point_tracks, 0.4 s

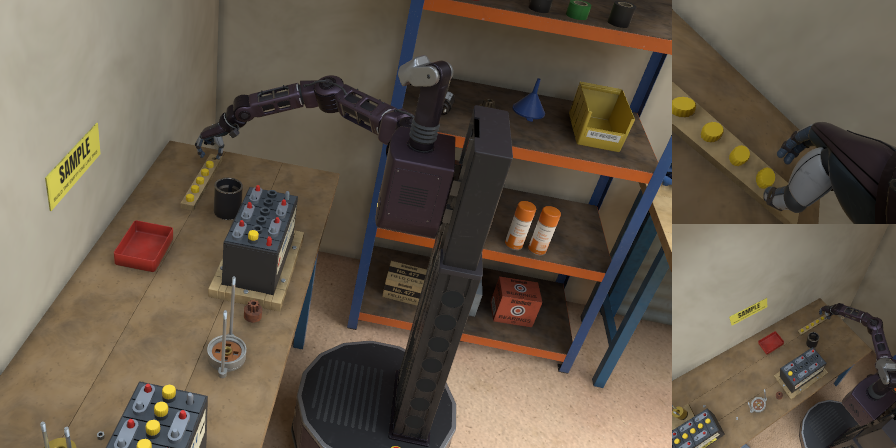R -391 -215 2171, -12 79 60, -98 -19 4, 37, tips 12 15 104, 20 64 105, 6 64 106, -8 33 55, -18 32 50. Base. Camera 2011, 13 -79 -59
0: (210.0, 119.9, 2.099)
1: (218.1, 155.5, 2.169)
2: (200.4, 152.2, 2.172)
3: (0.012, 0.015, 0.104)
4: (0.020, 0.064, 0.105)
5: (0.006, 0.064, 0.106)
6: (-0.008, 0.033, 0.055)
7: (-0.018, 0.032, 0.050)
base: (0.000, 0.000, 0.000)

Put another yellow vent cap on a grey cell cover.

0: (209.6, 128.6, 2.116)
1: (217.7, 163.7, 2.186)
2: (200.1, 160.3, 2.189)
4: (0.019, 0.064, 0.105)
7: (-0.017, 0.033, 0.049)
